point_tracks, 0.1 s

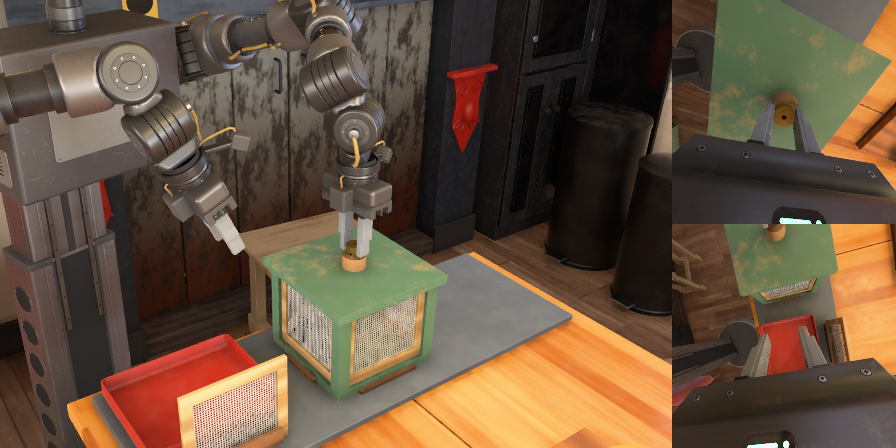R -159 20 1079, 32 70 64, 59 38 -71, 40. L 31 34 1216, -2 89 46, 70 34 -63, 27. Base. Camera 1714, 2 -89 -46
0: (189.3, 175.9, 1.002)
1: (216.5, 228.7, 1.100)
2: (236.3, 244.9, 1.058)
10: (356.1, 176.8, 1.161)
11: (363.9, 248.9, 1.201)
12: (343.5, 238.6, 1.231)
base: (0.000, 0.000, 0.000)

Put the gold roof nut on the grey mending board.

0: (189.5, 176.3, 1.002)
1: (216.6, 229.0, 1.100)
2: (236.5, 245.2, 1.058)
10: (356.3, 176.4, 1.160)
11: (359.5, 244.4, 1.213)
12: (347.9, 242.2, 1.218)
